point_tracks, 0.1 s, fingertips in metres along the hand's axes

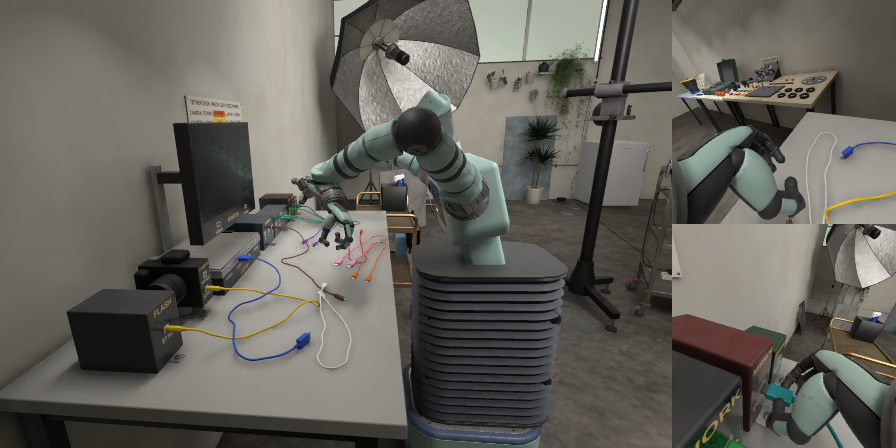R -177 -77 1664, -54 78 32, 17 -28 95, 6, tips 14 26 90, 15 51 92, 5 38 52. L -9 58 826, -31 94 -12, -75 -16 64, 13, tips 14 -22 90, 14 -57 92, 5 -37 62. Base. Camera 423, -2 -96 -27
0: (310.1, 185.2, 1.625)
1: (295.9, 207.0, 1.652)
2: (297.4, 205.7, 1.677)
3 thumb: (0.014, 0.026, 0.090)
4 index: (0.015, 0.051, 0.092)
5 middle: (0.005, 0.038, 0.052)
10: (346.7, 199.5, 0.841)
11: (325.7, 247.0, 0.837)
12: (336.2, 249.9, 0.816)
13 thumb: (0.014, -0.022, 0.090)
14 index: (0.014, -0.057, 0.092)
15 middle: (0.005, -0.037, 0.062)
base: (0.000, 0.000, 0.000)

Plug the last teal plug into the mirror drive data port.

0: (308.9, 185.2, 1.625)
1: (294.8, 206.8, 1.654)
2: (296.1, 205.8, 1.673)
3 thumb: (0.015, 0.037, 0.085)
4 index: (0.018, 0.038, 0.084)
10: (346.5, 199.6, 0.841)
11: (325.4, 247.1, 0.837)
12: (336.1, 250.1, 0.816)
